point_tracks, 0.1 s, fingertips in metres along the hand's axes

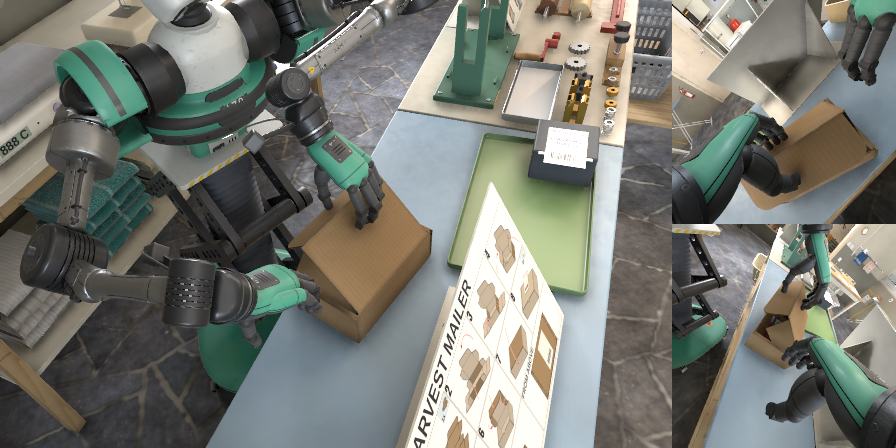R -86 137 769, 8 68 73, 64 -60 48, 70, tips 15 5 124, 21 89 125, 4 89 125, -12 90 121, -28 92 108. L 15 -20 887, 8 68 73, -78 -41 47, 55, tips 15 -12 124, 21 -81 125, 4 -83 125, -12 -79 121, -28 -80 109. Base. Camera 784, -9 -68 -73
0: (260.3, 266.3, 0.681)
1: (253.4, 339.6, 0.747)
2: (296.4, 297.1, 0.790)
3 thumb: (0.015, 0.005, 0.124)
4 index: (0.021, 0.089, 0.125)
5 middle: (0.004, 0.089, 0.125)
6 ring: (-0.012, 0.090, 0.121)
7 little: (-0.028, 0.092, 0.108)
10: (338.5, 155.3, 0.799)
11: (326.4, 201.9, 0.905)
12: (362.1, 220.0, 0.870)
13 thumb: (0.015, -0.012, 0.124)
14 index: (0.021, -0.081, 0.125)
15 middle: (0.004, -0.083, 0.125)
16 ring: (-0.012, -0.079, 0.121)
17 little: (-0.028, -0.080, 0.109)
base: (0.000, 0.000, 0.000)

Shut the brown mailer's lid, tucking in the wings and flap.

0: (260.6, 266.5, 0.681)
1: (253.5, 339.8, 0.747)
2: (296.7, 297.2, 0.791)
5 middle: (0.004, 0.090, 0.125)
7 little: (-0.028, 0.092, 0.109)
10: (334.6, 157.9, 0.809)
11: (330.1, 207.7, 0.908)
12: (357.0, 220.3, 0.880)
13 thumb: (0.015, -0.019, 0.124)
14 index: (0.021, -0.078, 0.125)
15 middle: (0.004, -0.079, 0.125)
16 ring: (-0.012, -0.077, 0.121)
17 little: (-0.028, -0.078, 0.109)
